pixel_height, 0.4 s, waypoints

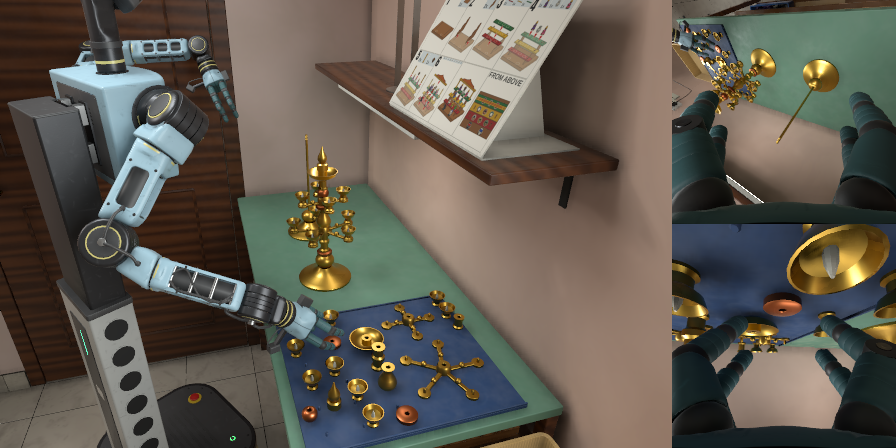R -34 719 871, 59 68 44, -60 0 80, 63, tips 19 -39 131, 19 40 131, -19 40 131, -19 -40 131. L -354 361 1527, 41 81 -43, -7 50 86, 112, tips 19 66 131, 19 -66 131, -19 -66 131, -19 66 131. Base. Camera 782, 0 45 89, 100 1 0

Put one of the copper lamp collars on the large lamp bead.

R333332038500500500481t500506500i500492500m500492500r500508500 L227110420 B500500500
